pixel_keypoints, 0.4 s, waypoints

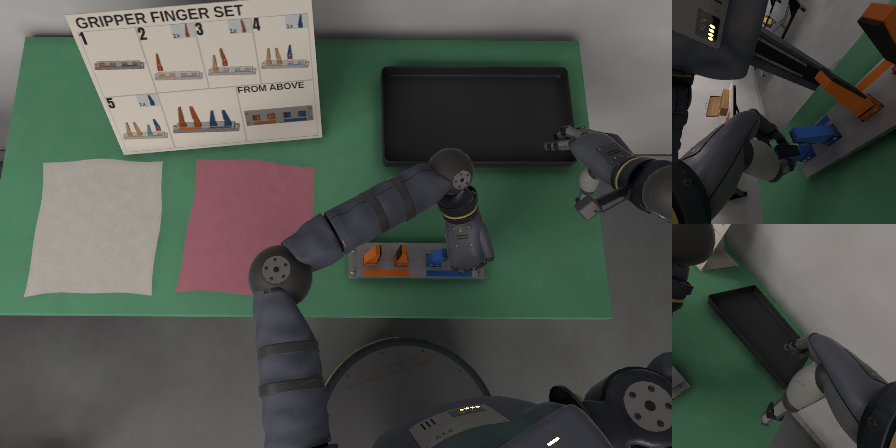R 392 -84 890, 0 25 97, -30 -92 24, 96, tips 15 -12 123, 21 106 124, 4 106 125, -13 107 122, -28 104 102. L 247 60 980, 40 20 90, -4 -97 23, 7, tips 16 -30 124, 16 -58 125, 6 -45 63, -10 -43 56, -22 -42 51. Base. Camera 1040, 0 -25 -97

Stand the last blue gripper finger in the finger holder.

R762384500t500500500m500499500 L617532505629539503629555505t501489497i502511496m500500500r500501500l500500500 B500500500
